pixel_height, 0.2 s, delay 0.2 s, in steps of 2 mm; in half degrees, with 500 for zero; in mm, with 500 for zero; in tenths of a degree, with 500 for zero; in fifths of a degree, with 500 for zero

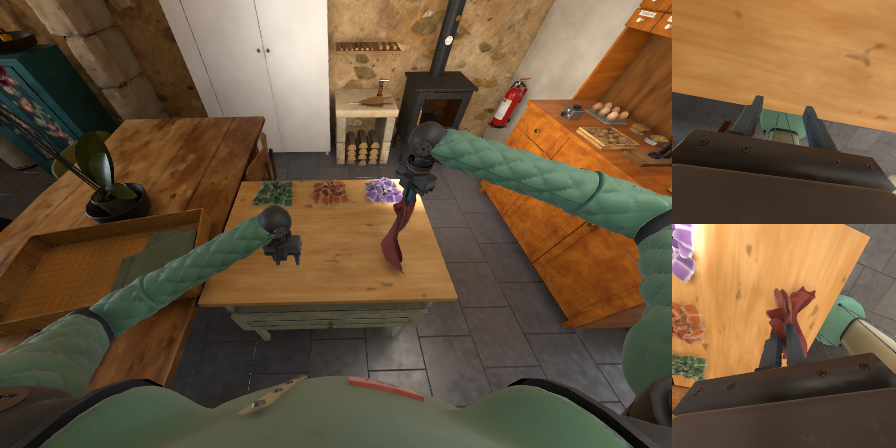R 226 516 523, 0 100 0, 53 0 -85, 8. L -165 687 403, 0 100 0, 100 0 1, 56. Base. Head 0 50. Camera 1608, 0 77 64, 100 0 0

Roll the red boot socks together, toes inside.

R406200547500500500497 L287260461500500500500 B500500500
